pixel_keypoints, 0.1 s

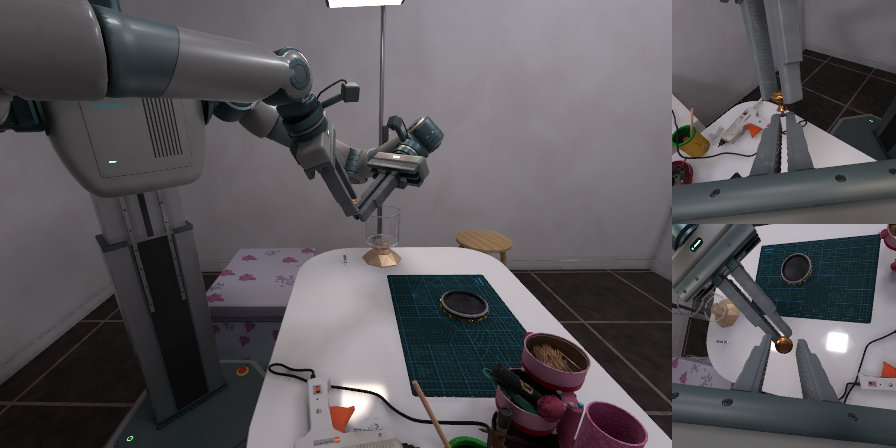R 27 -44 625, 41 66 63, -1 69 -72, 35. L 51 -23 654, -61 72 -34, -68 -24 70, 8. Camera 1272, -3 -93 -36

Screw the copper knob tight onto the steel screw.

R486395499505459501521473498 L555425500520481496527485504
